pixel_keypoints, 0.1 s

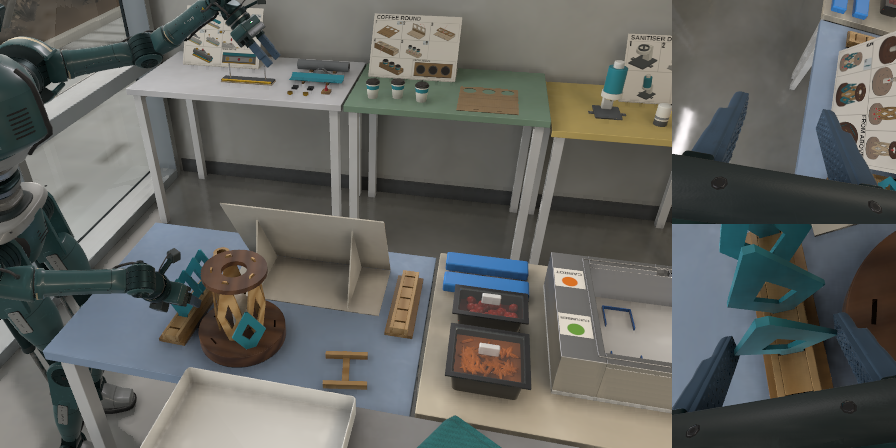R -386 188 1480, 17 32 93, 96 14 -23, 80. L -180 -464 1669, 64 71 29, -23 54 -81, 58. Base. Camera 1055, -2 -83 -56

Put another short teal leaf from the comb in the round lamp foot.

R323596500329607499361616501 L406200500 B500500500
